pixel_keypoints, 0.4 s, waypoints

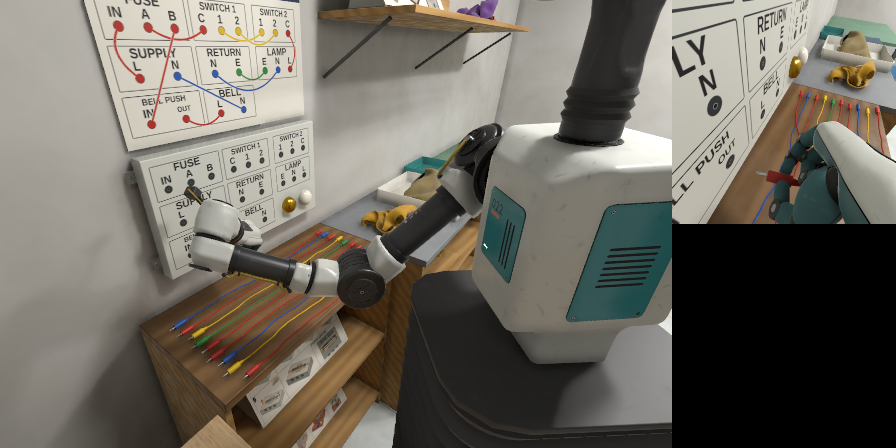R -261 66 860, -41 63 66, 59 -38 72, 1, tips 18 34 106, 19 56 108, 6 44 65, -10 42 58, -21 41 53. Base. Camera 1404, 0 -88 -47

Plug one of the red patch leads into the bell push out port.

R402492525391537528395534521t500506498i500494497m500501499r500500499l500500499 B500500500
